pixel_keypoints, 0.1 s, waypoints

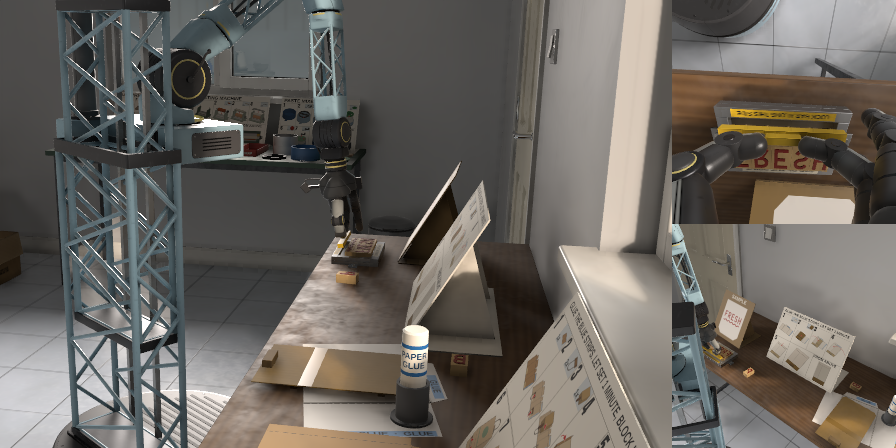R 22 26 2119, 12 97 21, 16 -23 96, 32, tips 0 -30 158, 30 95 176, 0 25 160, -30 95 176. Base. Camera 581, 2 -97 -23

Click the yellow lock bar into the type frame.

R502448500505515503508510497t500506497i500500500m500491496r500500500 B500500500
